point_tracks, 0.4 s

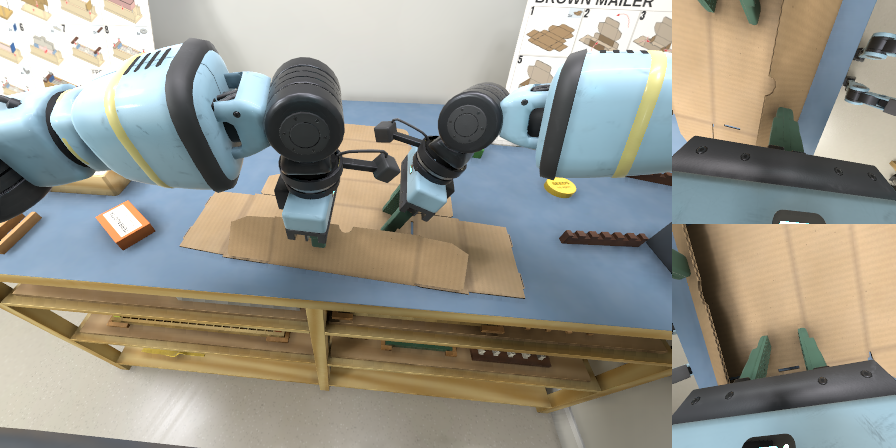R 93 -11 502, -36 56 75, 17 -74 64, 39. L -25 21 433, 1 60 80, -15 79 -59, 0. Base. Camera 1268, 0 -66 -75
0: (430.3, 168.2, 0.413)
1: (387.7, 229.9, 0.483)
2: (389.6, 204.9, 0.522)
10: (312.0, 179.3, 0.337)
11: (316.9, 242.8, 0.427)
12: (319.4, 231.8, 0.439)
base: (0.000, 0.000, 0.000)

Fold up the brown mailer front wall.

0: (427.2, 175.7, 0.423)
1: (386.6, 235.5, 0.493)
2: (388.3, 210.4, 0.532)
10: (312.5, 180.4, 0.348)
11: (316.8, 243.4, 0.437)
12: (319.3, 232.8, 0.449)
